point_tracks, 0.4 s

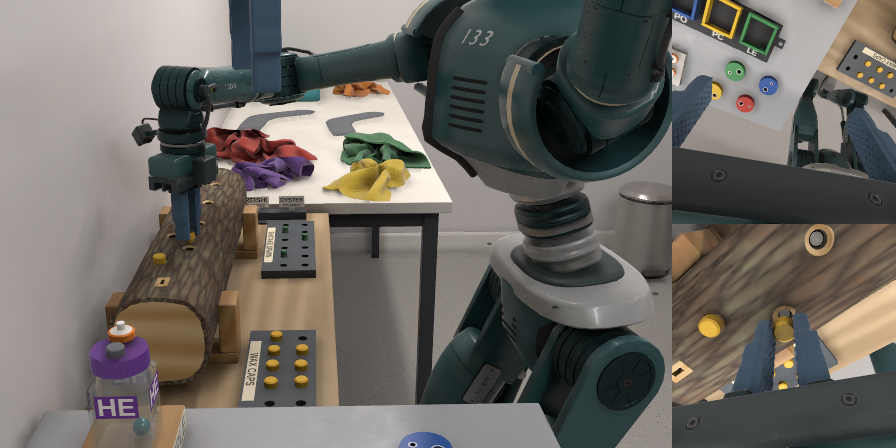R -219 8 1148, -1 94 33, 38 -30 87, 17. L -66 -128 620, 0 94 34, -24 -33 91, 110. Base. Camera 571, 0 -94 -34
0: (182.1, 149.4, 1.108)
1: (180.1, 232.3, 1.132)
2: (193.7, 224.6, 1.164)
10: (247.8, -98.6, 0.580)
11: (242.2, 53.2, 0.679)
12: (266.3, 76.0, 0.561)
base: (0.000, 0.000, 0.000)

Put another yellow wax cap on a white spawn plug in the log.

0: (182.9, 158.9, 1.112)
1: (178.8, 242.3, 1.132)
2: (196.0, 232.3, 1.172)
10: (247.6, -98.6, 0.580)
11: (242.1, 53.2, 0.679)
12: (266.2, 76.0, 0.561)
